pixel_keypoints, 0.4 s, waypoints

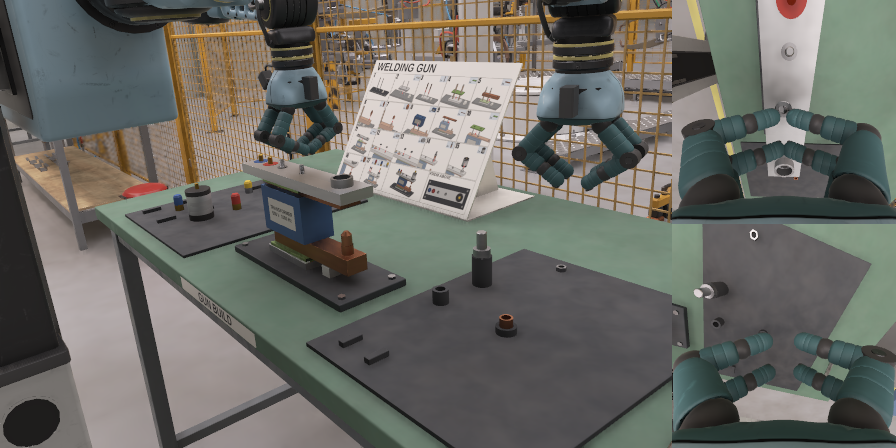R 272 -38 689, 9 94 33, 80 13 -58, 18, tips 19 -17 109, 19 17 109, -19 17 109, -19 -16 109. L -51 -98 910, 7 94 34, 80 -26 54, 4, tips 19 10 109, 19 -11 109, -19 -6 108, -19 7 108. Base. Camera 381, -9 -94 -33

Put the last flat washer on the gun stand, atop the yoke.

R741287501718444503756450499t500500500i500500500m500500500r500500500 L463293499477412497466416500t500498499i500505497m500501499r500498499 B500500500
